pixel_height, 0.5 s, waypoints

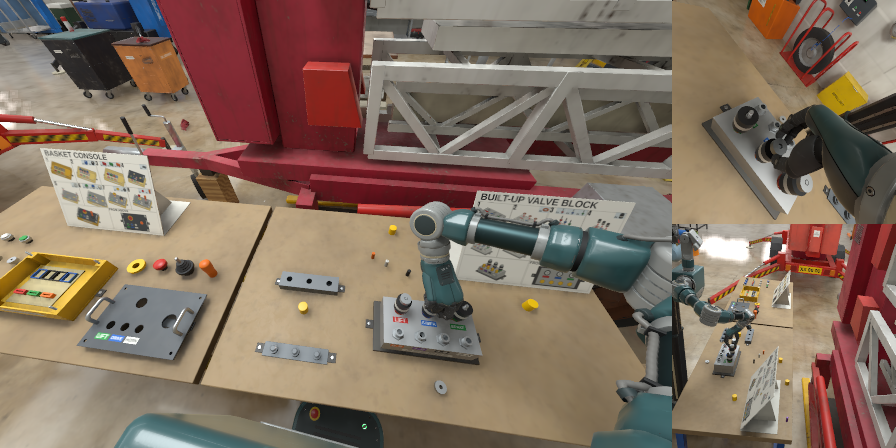R 248 547 219, 3 100 0, 27 -1 -96, 23, tips 15 27 124, 24 65 126, 6 64 125, -10 41 66, -21 39 60. Base. Camera 698, 0 76 65, 100 0 0

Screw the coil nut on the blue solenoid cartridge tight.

R436300150500620501482t501514496i499490498m500492497r500500497l501500497 B500500500
